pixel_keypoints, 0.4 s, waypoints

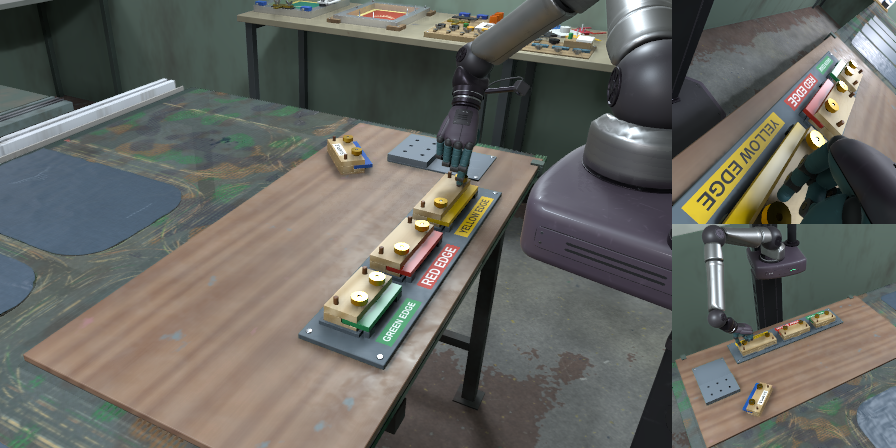R 259 -101 1268, -1 87 50, -33 47 -82, 19, tips 15 23 125, 15 71 126, 6 43 74, -10 40 66, -21 39 59. Base. Camera 602, 1 -87 -50

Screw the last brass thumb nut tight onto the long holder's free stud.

R631344501624422498622431503t500506500i500494500m500500500r500500499l500500500 B500500500
